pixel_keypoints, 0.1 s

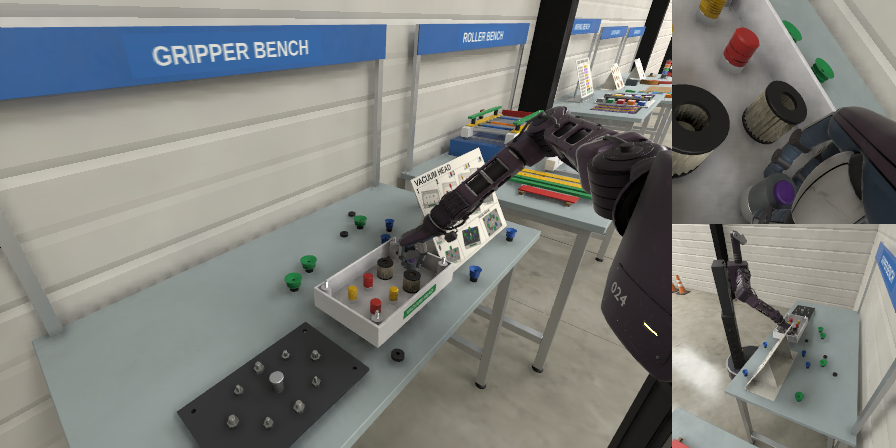R 204 108 977, 3 88 47, -97 -8 22, 18, tips 13 19 104, 21 51 105, 0 48 104, -8 37 47, -19 35 43. Base. Camera 635, -3 -88 -47

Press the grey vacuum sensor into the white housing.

R576497498577555500568554497t504535484i496484493m504485492r500500500l500500500 B500500500
